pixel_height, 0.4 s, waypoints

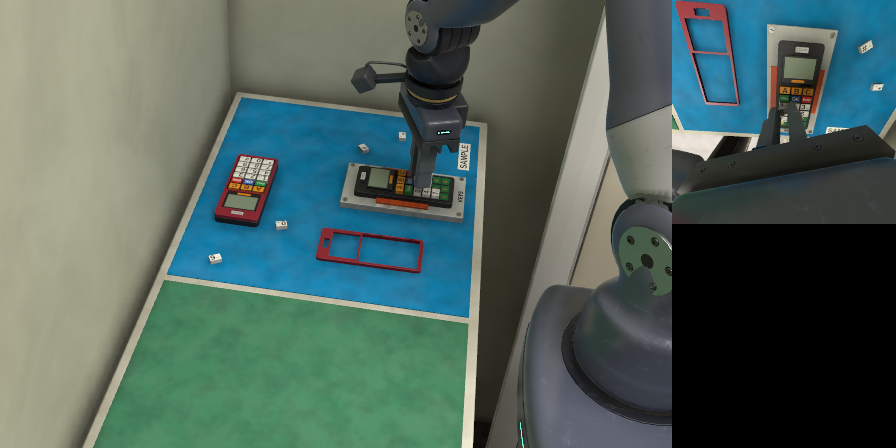R 143 719 918, 0 100 0, -21 0 98, 14. Base. Camera 772, 3 66 75, 100 -5 0

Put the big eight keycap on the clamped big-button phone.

R437170048500542500497 B500500500
